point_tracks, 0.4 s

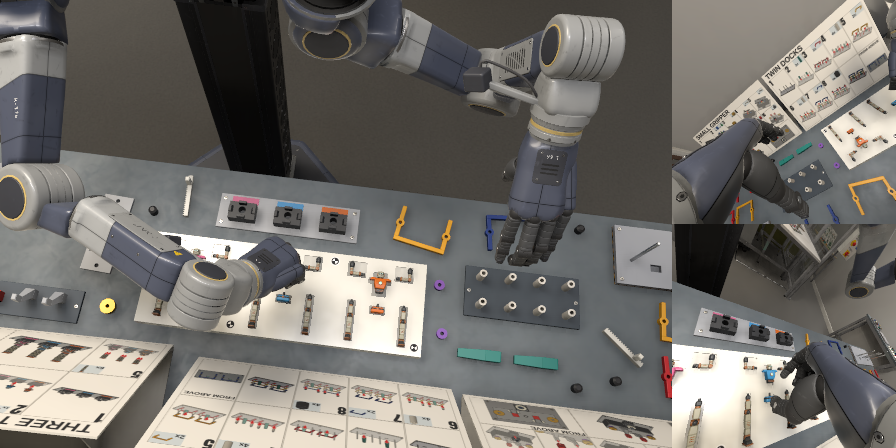R -101 86 946, 1 43 90, 63 -71 32, 17, tips 15 24 124, 15 69 125, 6 43 74, -10 40 66, -21 39 60. L 227 -12 787, -3 35 94, 12 -93 35, 96, tips 15 12 123, 21 -106 124, 4 -106 125, -13 -107 122, -28 -104 102. Base. Camera 1006, 2 -35 -93
0: (262.4, 247.3, 0.837)
1: (264.2, 285.0, 0.940)
2: (279.3, 268.2, 0.952)
3: (0.015, 0.024, 0.124)
4: (0.015, 0.069, 0.125)
5: (0.006, 0.043, 0.074)
6: (-0.010, 0.040, 0.066)
7: (-0.021, 0.039, 0.060)
10: (537.1, 175.5, 0.674)
11: (506.8, 174.9, 0.807)
12: (504.9, 255.3, 0.766)
13: (0.015, 0.012, 0.123)
14: (0.021, -0.106, 0.124)
15: (0.004, -0.106, 0.125)
16: (-0.013, -0.107, 0.122)
17: (-0.028, -0.104, 0.102)
base: (0.000, 0.000, 0.000)

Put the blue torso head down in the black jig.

0: (269.4, 252.7, 0.834)
1: (265.6, 277.5, 0.945)
2: (284.5, 264.6, 0.952)
10: (537.0, 175.3, 0.674)
11: (506.8, 174.9, 0.807)
12: (504.9, 255.3, 0.766)
